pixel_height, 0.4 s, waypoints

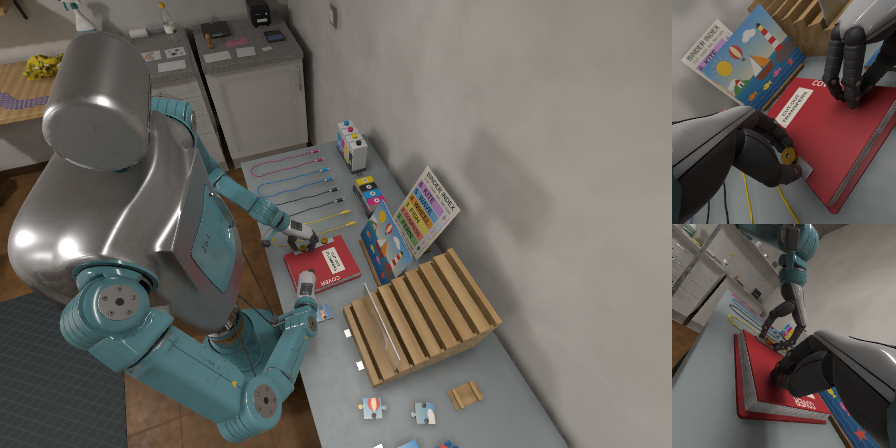R -79 984 492, 5 86 51, 9 -51 85, 0, tips 15 49 121, 24 51 126, 6 53 126. L -105 975 616, -1 100 -1, -99 -1 -12, 30, tips 15 -24 124, 23 -69 126, 6 -70 125. Base. Camera 1020, 1 80 59, 100 -1 0

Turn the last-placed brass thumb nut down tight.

R308282029498501501500t501498501i499496499m500494498 L302246046501443499499t500500500i500501500m500501501 B500500500
